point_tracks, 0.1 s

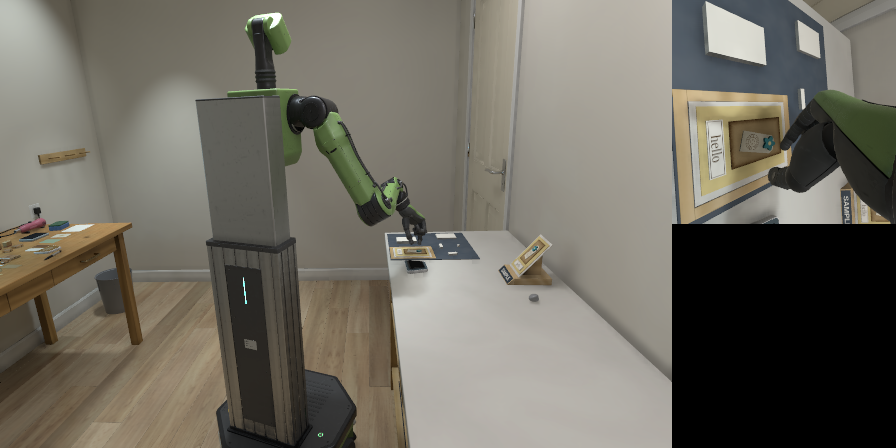R 301 66 1598, 10 97 -24, 79 7 61, 14, tips 15 26 124, 15 67 125, 7 43 74, -10 40 66. Base. Camera 561, -4 -96 -27
0: (409.8, 210.1, 1.627)
1: (411.4, 240.2, 1.588)
2: (417.4, 240.6, 1.608)
3: (0.015, 0.026, 0.124)
4: (0.015, 0.067, 0.125)
5: (0.007, 0.043, 0.074)
6: (-0.010, 0.040, 0.066)
base: (0.000, 0.000, 0.000)

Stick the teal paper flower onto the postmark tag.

0: (410.1, 211.0, 1.627)
1: (411.4, 241.2, 1.589)
2: (417.4, 241.6, 1.609)
